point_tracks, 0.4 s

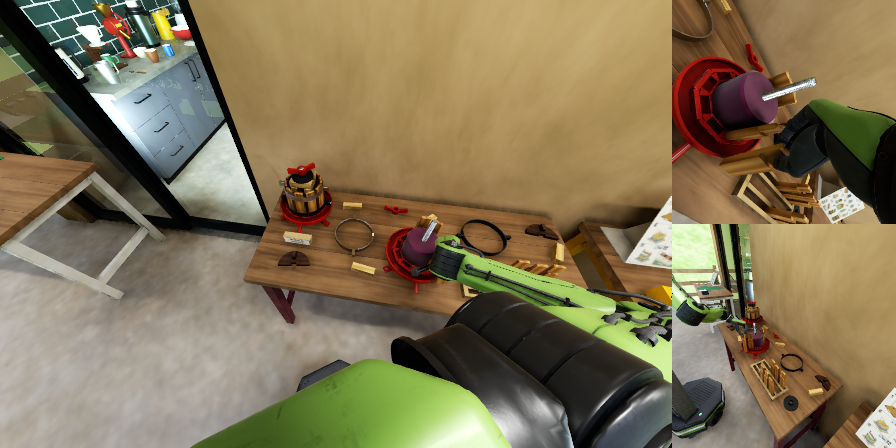R 354 115 702, 51 57 65, 13 -79 59, 6, tips 15 35 124, 24 56 125, 7 55 126, -10 42 56. Base. Head -23 53. Camera 844, 0 -61 -80
0: (439.9, 239.9, 0.624)
1: (448.5, 263.4, 0.694)
2: (447.2, 256.2, 0.710)
3: (0.015, 0.035, 0.124)
4: (0.024, 0.056, 0.125)
5: (0.007, 0.055, 0.126)
6: (-0.010, 0.042, 0.056)
base: (0.000, 0.000, 0.000)
head: (-0.400, 0.919)

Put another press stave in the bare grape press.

0: (429.5, 230.9, 0.625)
1: (431.5, 253.1, 0.711)
2: (431.1, 247.4, 0.721)
3: (0.016, 0.046, 0.121)
4: (0.023, 0.051, 0.123)
5: (0.006, 0.049, 0.123)
head: (-0.399, 0.920)
